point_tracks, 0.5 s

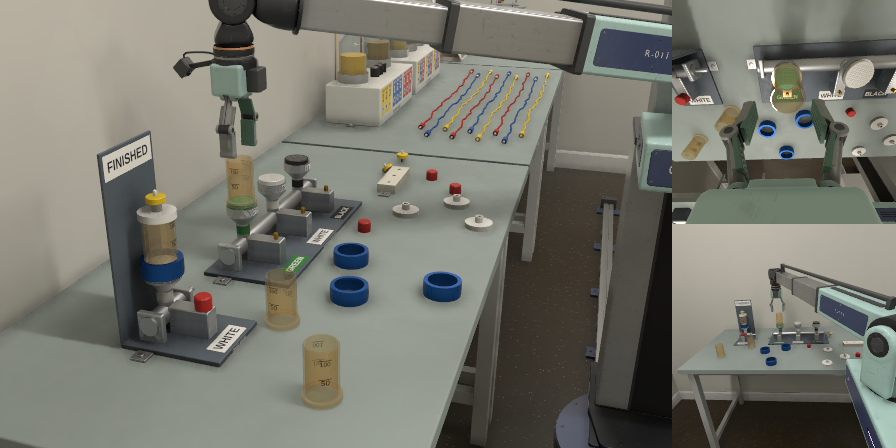R -157 -128 1233, 0 93 38, 33 -36 87, 63. Base. Camera 560, 0 -93 -38
0: (234.0, 69.5, 1.188)
1: (226.3, 151.0, 1.197)
2: (249.0, 137.2, 1.270)
base: (0.000, 0.000, 0.000)

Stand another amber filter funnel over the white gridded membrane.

0: (255.8, 106.6, 1.088)
1: (247.0, 195.6, 1.096)
2: (270.9, 177.2, 1.171)
